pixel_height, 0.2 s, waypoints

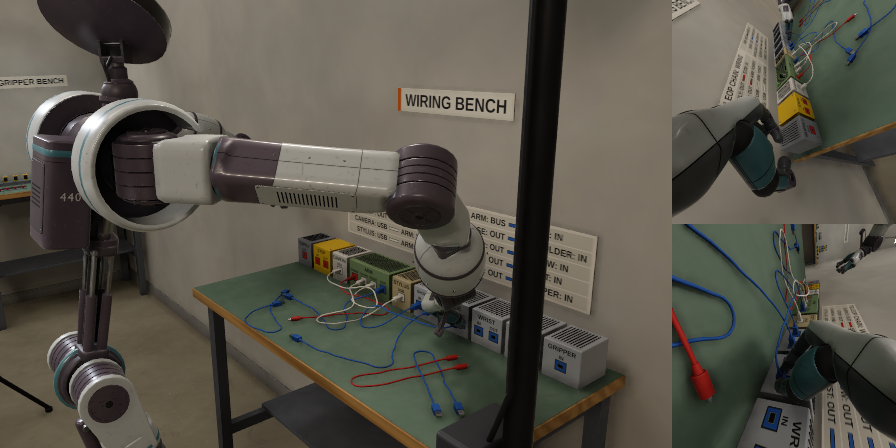R 302 689 1494, 58 68 45, -60 -1 80, 0, tips 23 44 153, 24 74 155, 9 56 78. L -215 534 2165, 24 92 31, -80 1 60, 15, tips 24 -34 133, 26 -83 135, 9 -54 93. Base. Camera 739, 0 27 96, 100 2 0

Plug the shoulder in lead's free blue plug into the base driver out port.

R454321050500500500499t502526490i504474489m500500500 L278206205500500500499t500500500i500499500m500500500 B500500500
